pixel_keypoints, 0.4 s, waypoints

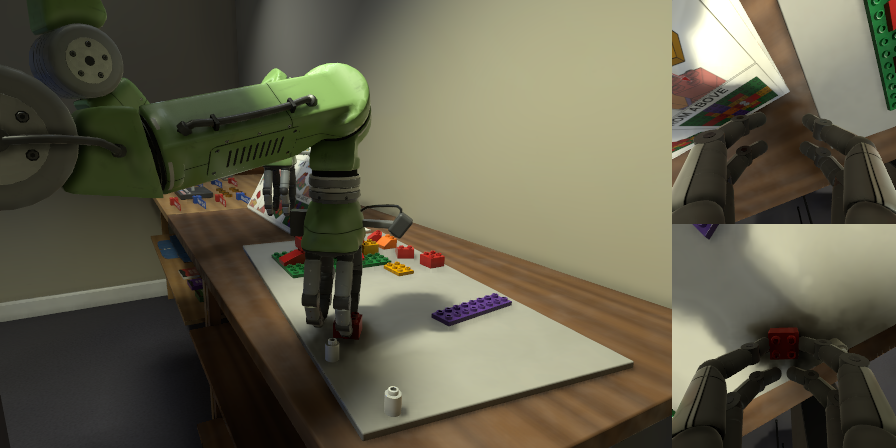R -2 116 553, 0 97 23, -19 23 -96, 26, tips 18 -21 146, 18 22 146, -18 10 142, -18 -11 142. L -125 -39 1010, 0 97 23, -8 22 -97, 39, tips 18 27 147, 18 -28 147, -18 -27 146, -18 27 147. Base. Camera 1018, 0 -97 -23

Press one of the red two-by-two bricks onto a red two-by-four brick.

R498448518500582503496595531t500513496i500482494m500493498r500507498 L443394500t500500500i500500500m500500500r500500500 B500500500
